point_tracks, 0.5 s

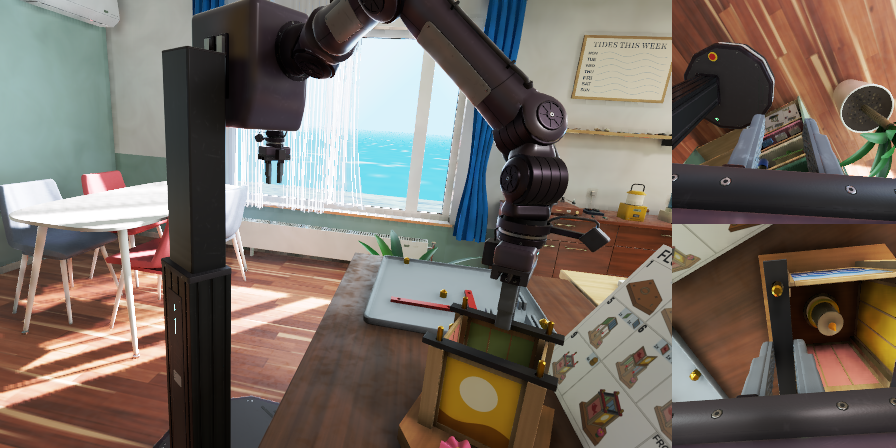R 255 140 574, -7 97 25, -55 17 -82, 18. L -225 -159 1380, -7 97 25, 70 -13 70, 36. Base. Camera 422, 7 -97 -25
0: (519.5, 240.0, 0.544)
1: (506.6, 311.4, 0.590)
2: (502.0, 320.8, 0.559)
10: (273.9, 145.6, 1.350)
11: (279.3, 178.9, 1.400)
12: (266.7, 179.7, 1.361)
base: (0.000, 0.000, 0.000)

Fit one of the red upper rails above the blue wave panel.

0: (521.3, 232.2, 0.543)
1: (508.6, 303.4, 0.592)
2: (503.0, 314.5, 0.553)
